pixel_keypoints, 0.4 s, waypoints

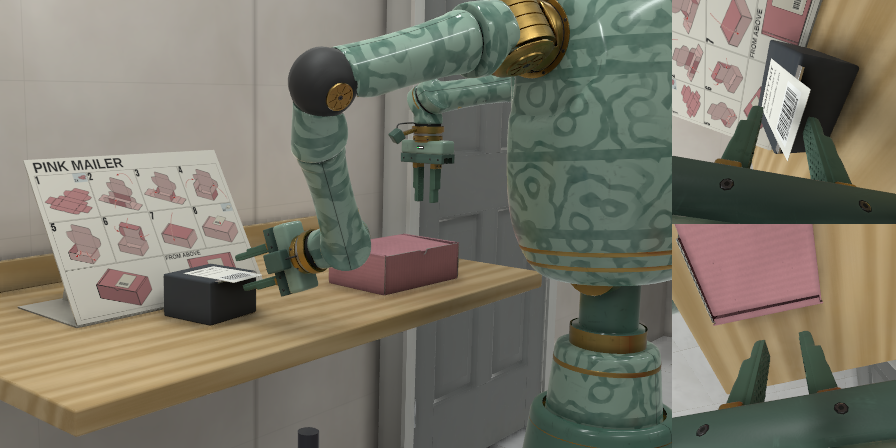R 196 -60 1878, -1 99 15, -72 -11 68, 30. L -147 79 1453, -78 25 58, 27 96 -4, 40. Base. Camera 386, 1 -99 -15

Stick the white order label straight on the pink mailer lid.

R590375500 L466544500414577501410560499 B500500500
